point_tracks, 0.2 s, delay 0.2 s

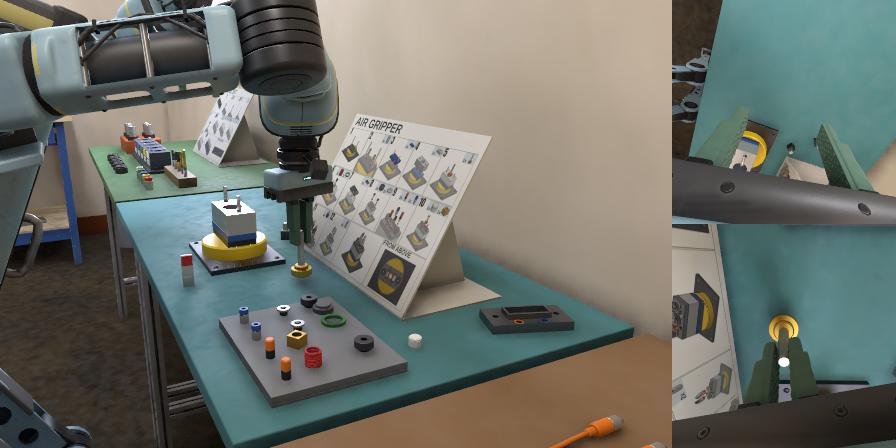R -61 22 998, 1 96 29, -77 19 -61, 11. L -310 -298 1319, 1 96 28, 81 -17 56, 68. Base. Camera 381, -1 -96 -28
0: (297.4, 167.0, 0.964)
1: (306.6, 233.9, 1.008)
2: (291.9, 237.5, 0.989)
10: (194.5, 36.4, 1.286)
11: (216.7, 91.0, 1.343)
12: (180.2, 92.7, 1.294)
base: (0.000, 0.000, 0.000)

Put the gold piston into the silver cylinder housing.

0: (289.6, 127.8, 0.994)
1: (296.0, 194.8, 1.035)
2: (287.2, 196.8, 1.022)
10: (194.5, 36.3, 1.286)
11: (216.6, 90.9, 1.343)
12: (180.1, 92.6, 1.294)
